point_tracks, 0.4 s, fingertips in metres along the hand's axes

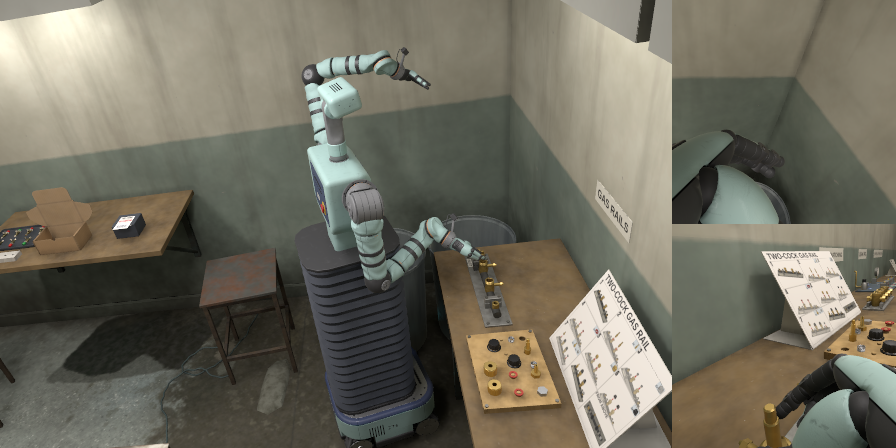R 527 113 1932, 85 35 40, 22 45 -86, 16, tips 12 20 104, 13 60 105, 5 37 60. L 349 -535 2051, 83 54 -10, -25 21 -94, 81, tips 13 10 103, 18 -89 104, 3 -89 105. Base. Camera 1287, -16 -83 -53
0: (455.3, 243.2, 1.884)
1: (478.2, 251.6, 1.948)
2: (482.7, 256.6, 1.917)
3 thumb: (0.012, 0.020, 0.104)
4 index: (0.013, 0.060, 0.105)
5 middle: (0.005, 0.037, 0.060)
10: (399.2, 67.9, 2.063)
11: (424.4, 83.4, 2.004)
12: (426.8, 84.3, 2.099)
13 thumb: (0.013, 0.010, 0.103)
14 index: (0.018, -0.089, 0.104)
15 middle: (0.003, -0.089, 0.105)
base: (0.000, 0.000, 0.000)

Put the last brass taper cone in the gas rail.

0: (455.1, 239.6, 1.876)
1: (478.1, 248.2, 1.939)
2: (482.7, 253.2, 1.908)
3 thumb: (0.012, 0.019, 0.104)
4 index: (0.013, 0.059, 0.105)
5 middle: (0.005, 0.036, 0.062)
10: (399.3, 67.9, 2.063)
11: (424.4, 83.4, 2.004)
12: (426.8, 84.3, 2.099)
